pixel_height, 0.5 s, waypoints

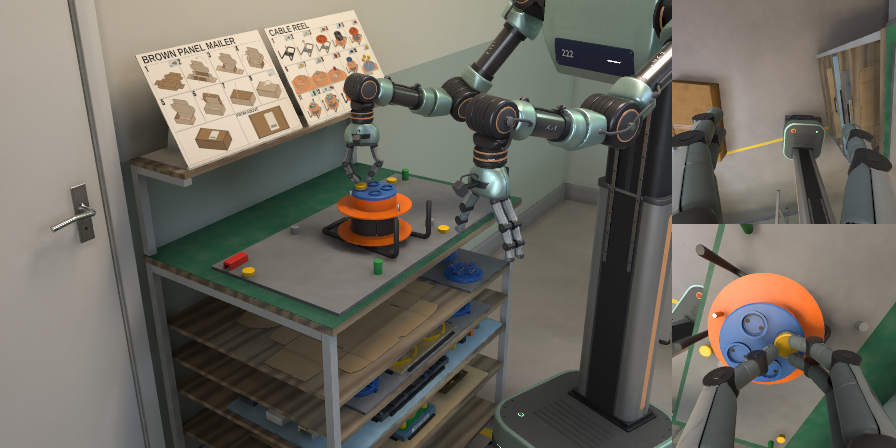R 45 663 1834, -2 100 -5, -99 -1 17, 10, tips 0 -15 145, 12 13 147, -12 12 147. L 260 584 1256, 0 100 0, -52 0 85, 126, tips 0 75 145, 12 -74 147, -12 -74 147. Base. Camera 853, -1 40 92, 100 4 0

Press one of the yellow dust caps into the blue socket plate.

R362182173506500499490t500507498i500493498m500493498 L486237269500500500500 B500500500
